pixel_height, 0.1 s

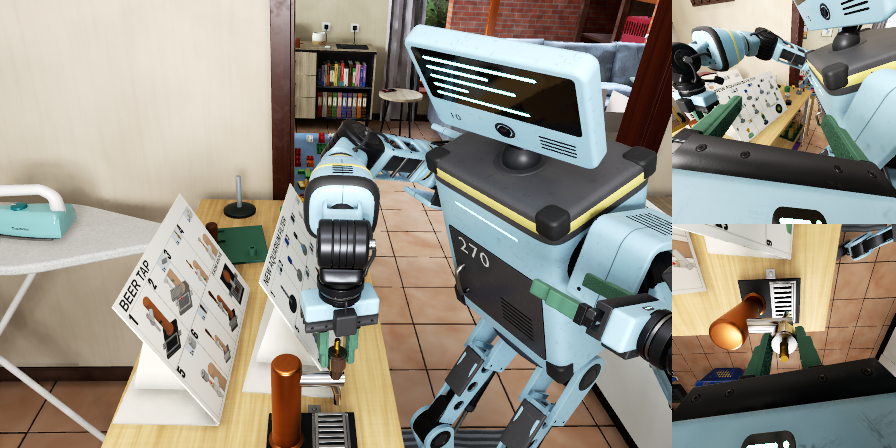R 26 579 629, 0 100 0, 97 0 24, 32. L 342 407 598, -50 7 86, 85 21 48, 110. Base. Camera 783, 2 48 88, 100 -4 0

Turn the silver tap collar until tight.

R335354204500474500515 L566285376 B500500500
